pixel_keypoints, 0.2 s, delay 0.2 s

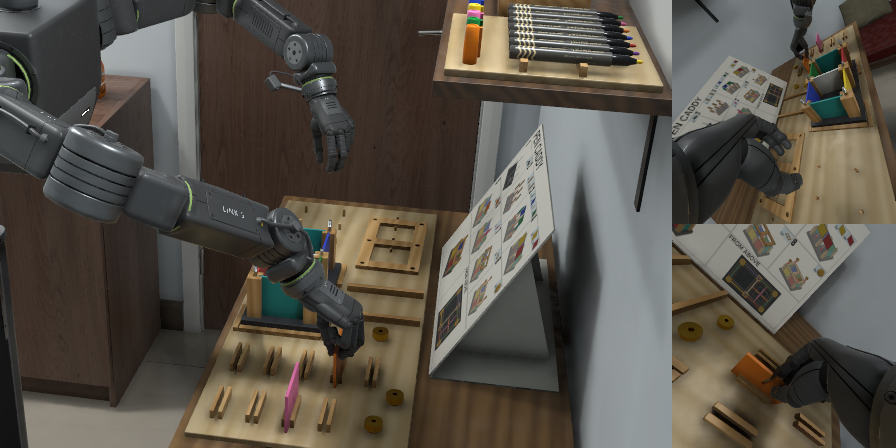R 4 181 1464, -4 90 44, 99 10 -11, 2, tips 13 31 105, 21 45 106, 5 46 105, -9 34 55, -18 33 50. L -17 -113 1830, -4 90 44, -52 -40 76, 32, tips 13 -17 104, 20 -61 105, 5 -62 106, -9 -34 55, -18 -32 50. Base. Camera 868, 4 -90 -44

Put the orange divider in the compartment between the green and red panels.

R506558494497666494509669494t501512496i497494498m499497498r500500497l501500498 L492312500t500500500i500501500m500500500r500500499l500500500 B500500500
